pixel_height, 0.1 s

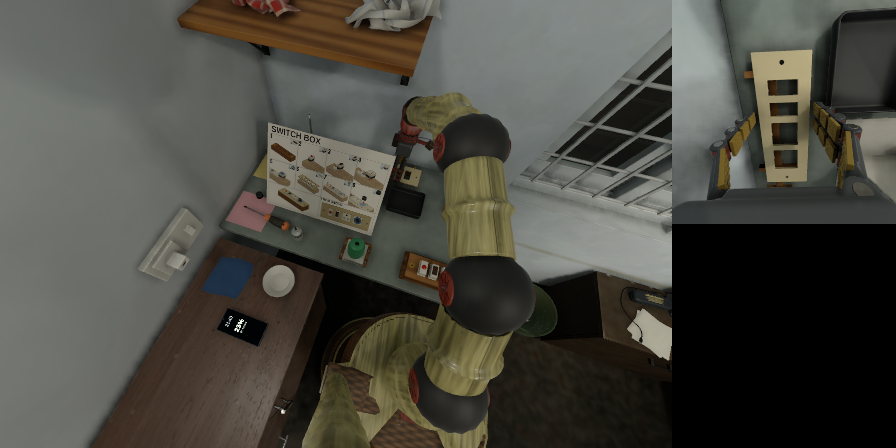R 248 816 655, 1 100 1, -34 1 -94, 93. Base. Camera 851, 0 89 45, 100 0 0

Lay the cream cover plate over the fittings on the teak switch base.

R396169028500500500500 B500500500
